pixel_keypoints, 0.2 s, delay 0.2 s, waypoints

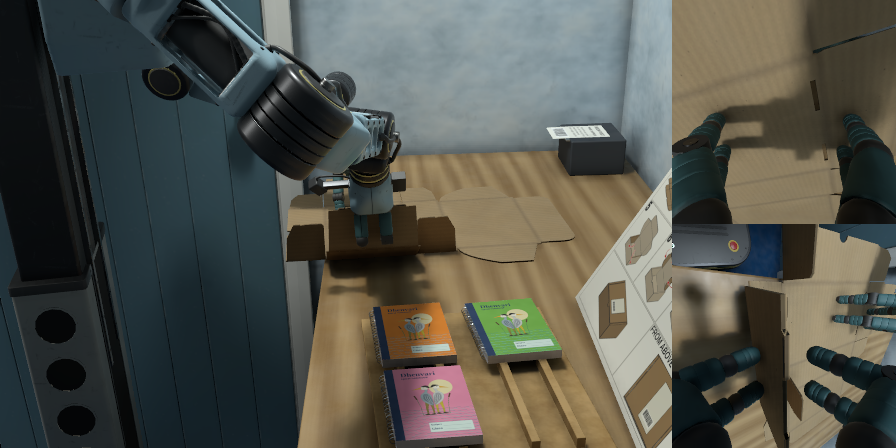R 58 3 1304, 7 58 81, -5 -81 59, 37, tips 19 -27 111, 19 27 111, -19 27 111, -19 -27 111. L 45 -33 1535, 21 91 36, 26 -40 88, 112, tips 19 66 131, 19 -66 131, -19 -66 131, -19 66 131. Base. Camera 610, -5 -91 -40

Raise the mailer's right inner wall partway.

R524384540534473538532436535t500500499i500500500m500500500r500501499 L509390501529460500514499504t499500499i500500500m500500500r500500500 B500500500
